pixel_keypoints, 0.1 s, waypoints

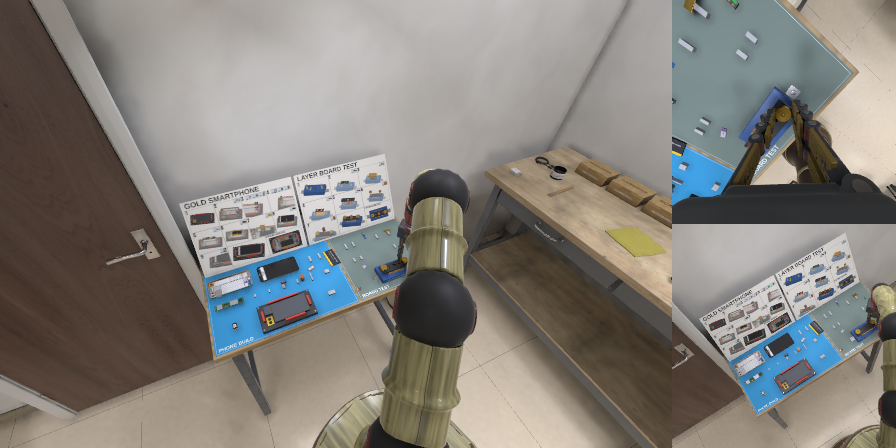R 267 132 1191, 0 71 71, 89 32 -32, 26. Camera 992, 0 -71 -70

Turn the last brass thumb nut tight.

R573518500564547498571552502
